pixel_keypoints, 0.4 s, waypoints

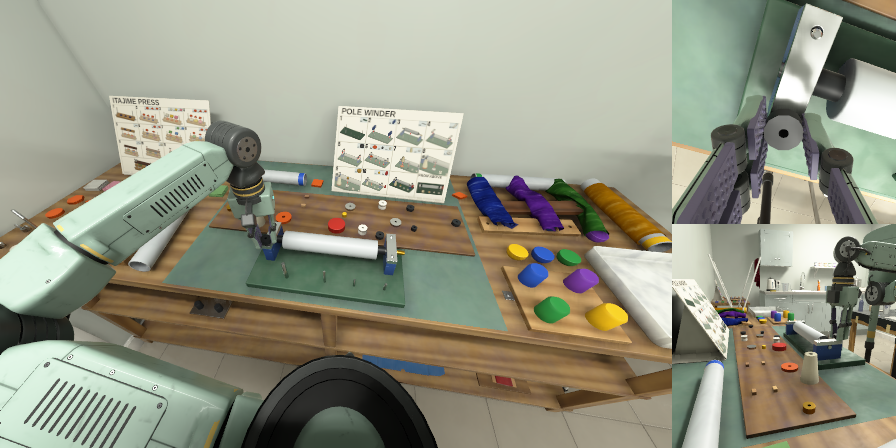R -179 33 568, 0 71 71, 99 -12 12, 24. Base. Head 2 45. Camera 530, 0 -71 -71

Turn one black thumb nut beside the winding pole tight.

R417462499419514514439522484 B500500500
